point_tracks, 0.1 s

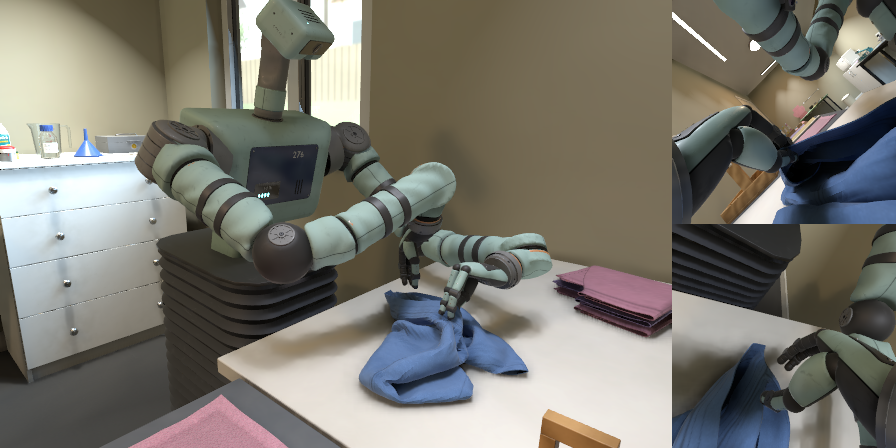R 145 111 846, 2 100 -2, -10 3 99, 40, tips 13 13 104, 18 65 105, 3 66 105. L 176 137 689, -57 78 -24, 56 59 58, 0, tips 13 -35 104, 18 -41 105, 3 -37 105. Base. Camera 366, 1 -97 -23
0: (408.1, 218.4, 0.848)
1: (414.1, 281.7, 0.816)
2: (405.7, 278.5, 0.875)
3: (0.013, 0.013, 0.104)
4: (0.018, 0.065, 0.105)
5: (0.003, 0.066, 0.105)
10: (483.4, 249.1, 0.718)
11: (448.9, 312.6, 0.694)
12: (443.7, 306.6, 0.683)
13: (0.013, -0.035, 0.104)
14: (0.018, -0.041, 0.105)
15: (0.003, -0.037, 0.105)
base: (0.000, 0.000, 0.000)

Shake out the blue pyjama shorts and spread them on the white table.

0: (408.4, 218.4, 0.849)
1: (413.7, 281.7, 0.816)
2: (405.8, 278.5, 0.876)
10: (483.3, 248.9, 0.718)
11: (448.9, 312.4, 0.695)
12: (443.7, 306.5, 0.683)
13: (0.017, -0.063, 0.089)
14: (0.015, -0.021, 0.094)
15: (0.005, -0.028, 0.099)
